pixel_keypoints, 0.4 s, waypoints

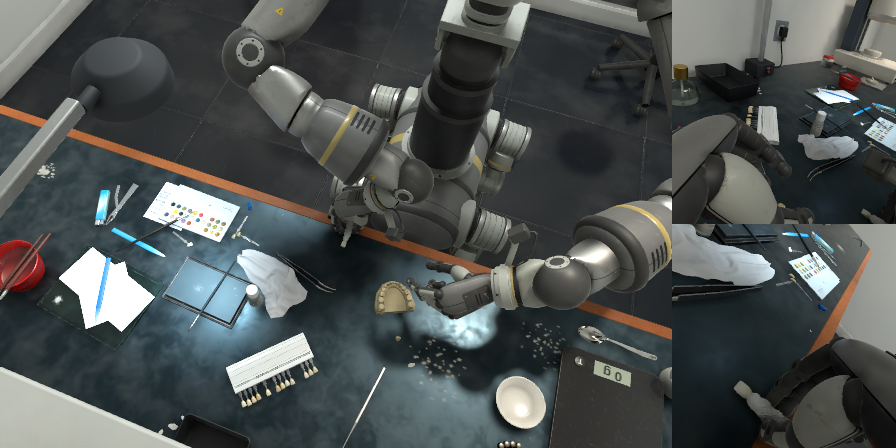R 25 7 930, 1 48 88, -97 -21 13, 11, tips 13 27 105, 20 51 106, 5 51 106, -8 34 56, -18 33 50. L 138 81 765, -52 -25 81, 77 -56 32, 18, tips 13 -18 105, 13 -61 106, 5 -37 63, -8 -34 56, -18 -33 51. Camera 836, 3 -47 -88

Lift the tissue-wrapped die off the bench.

R512455500516506501507503499t501517493i499492497m500493496r500500498l500500498 L642617500592565499578583501t500500500i500500500m500500500r500500500l500499500
